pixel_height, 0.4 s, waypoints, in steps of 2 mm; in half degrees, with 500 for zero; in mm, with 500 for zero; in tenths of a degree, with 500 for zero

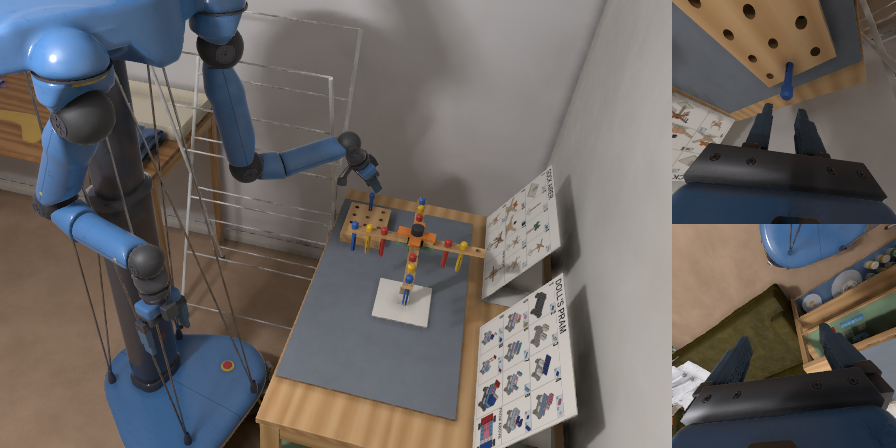R -326 1085 893, 11 99 -8, 58 0 81, 94. L 203 1078 1560, 45 85 28, -52 0 85, 33. Base. Camera 2004, 4 63 78, 100 -7 0

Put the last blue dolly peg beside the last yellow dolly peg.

R167336457501500500500 L373186460499501501500 B500500500
